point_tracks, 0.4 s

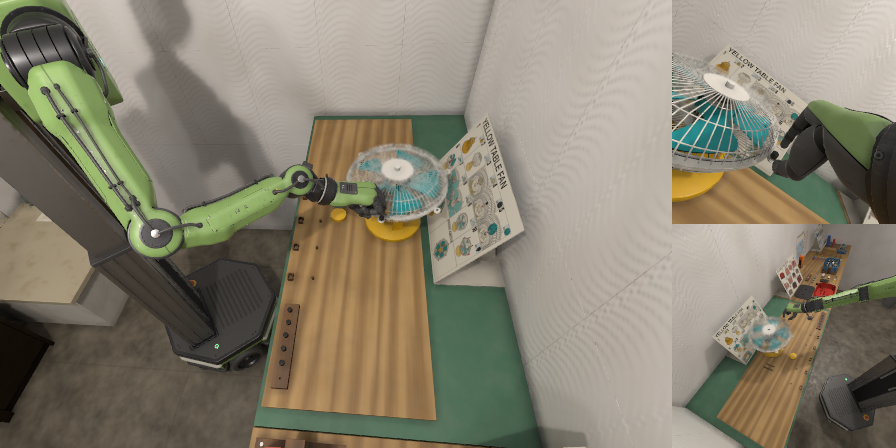R 95 -30 853, 47 54 70, 88 -30 -36, 11, tips 15 29 124, 15 66 125, 6 44 74, -10 40 66. Base. Camera 887, -7 -61 -79
0: (352.6, 181.0, 0.768)
1: (367.6, 213.0, 0.859)
2: (379.2, 209.1, 0.847)
3: (0.015, 0.029, 0.124)
4: (0.015, 0.066, 0.125)
5: (0.006, 0.044, 0.074)
6: (-0.010, 0.040, 0.066)
base: (0.000, 0.000, 0.000)

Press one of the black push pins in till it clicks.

0: (353.0, 183.8, 0.773)
1: (367.9, 214.9, 0.864)
2: (379.3, 211.1, 0.853)
4: (0.015, 0.065, 0.125)
5: (0.007, 0.044, 0.073)
